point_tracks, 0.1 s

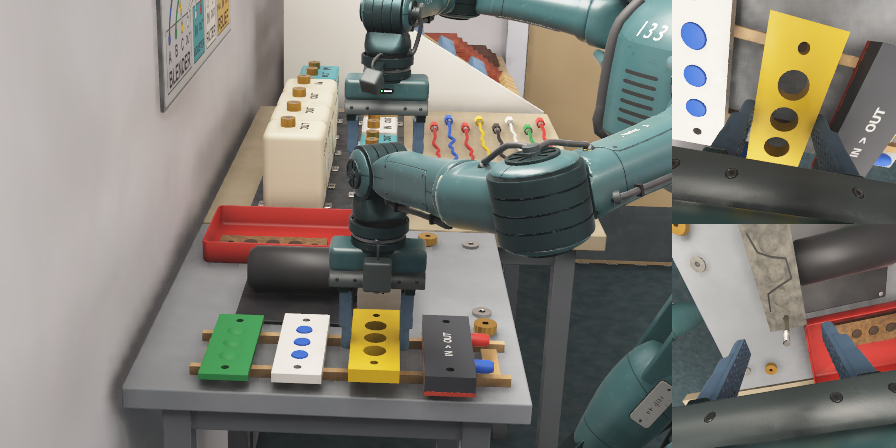R 67 -84 1521, -1 94 34, -100 -3 5, 74. L 47 135 1322, -2 94 34, 100 3 -4, 57. Base. Camera 626, 1 -94 -35
0: (386.1, 76.0, 1.480)
1: (418.2, 162.9, 1.519)
2: (349.6, 161.2, 1.523)
10: (377.3, 242.6, 1.280)
11: (406.7, 337.6, 1.320)
12: (342.0, 335.2, 1.323)
base: (0.000, 0.000, 0.000)

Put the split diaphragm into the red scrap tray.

0: (384.5, 101.5, 1.492)
1: (416.3, 187.0, 1.531)
2: (348.3, 185.2, 1.536)
10: (377.2, 253.4, 1.285)
11: (402.0, 347.6, 1.325)
12: (345.8, 345.3, 1.328)
